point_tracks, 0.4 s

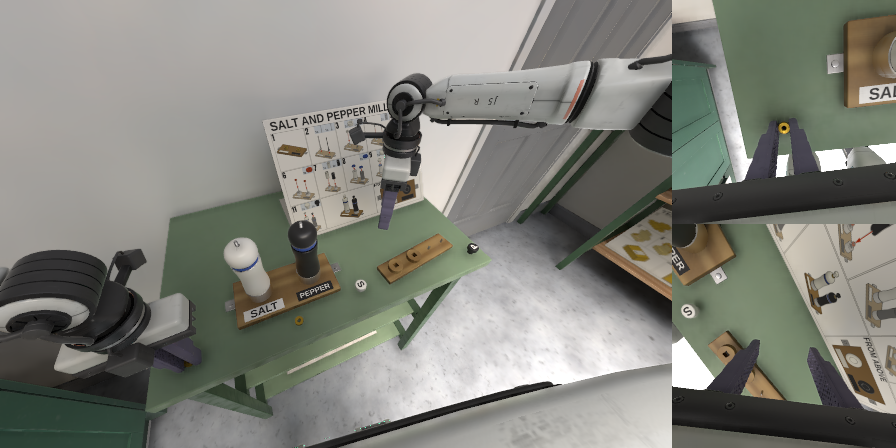R 122 -28 556, 0 69 72, 23 -70 67, 72. L -265 242 399, 0 69 72, 91 -30 28, 17. Base. Camera 468, 0 -69 -72
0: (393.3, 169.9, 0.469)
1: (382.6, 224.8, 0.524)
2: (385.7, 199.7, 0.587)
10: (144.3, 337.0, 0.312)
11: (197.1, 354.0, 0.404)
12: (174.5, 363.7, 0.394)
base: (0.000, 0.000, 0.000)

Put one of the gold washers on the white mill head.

0: (393.4, 170.0, 0.469)
1: (382.7, 224.9, 0.524)
2: (385.7, 199.8, 0.587)
10: (130.6, 322.0, 0.288)
11: (187.5, 344.9, 0.379)
12: (168.1, 352.8, 0.370)
